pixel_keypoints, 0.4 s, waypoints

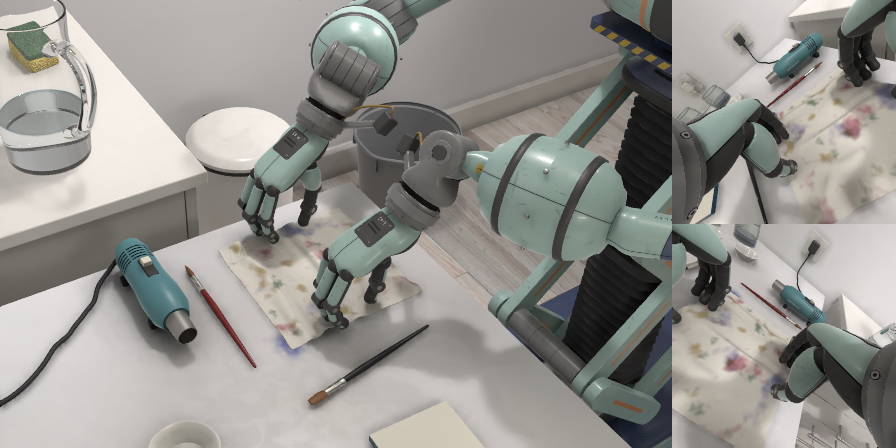R -65 1 1193, -3 77 64, -80 36 -48, 36, tips 15 21 124, 21 72 125, 4 73 125, -13 73 121. L 19 93 1091, -5 77 63, 88 -26 39, 36, tips 15 -21 125, 21 -73 126, 4 -72 125, -12 -73 122. Camera 786, 5 -77 -64

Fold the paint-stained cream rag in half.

R451394502t500500500i500500500m500501500r500499500 L520503502533606501495624503t500500500i500500500m500499500r500500500
